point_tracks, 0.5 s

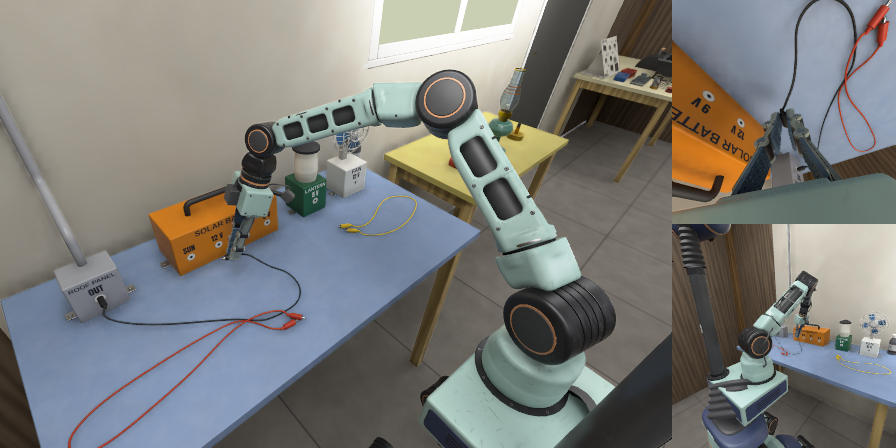R -239 60 855, -35 83 44, 47 56 -68, 11. Base. Camera 680, 6 -79 -61
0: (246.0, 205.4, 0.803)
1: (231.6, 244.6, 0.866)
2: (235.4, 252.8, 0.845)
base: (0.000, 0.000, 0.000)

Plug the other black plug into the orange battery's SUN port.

0: (233.5, 212.5, 0.780)
1: (221.1, 249.5, 0.850)
2: (220.0, 255.3, 0.835)
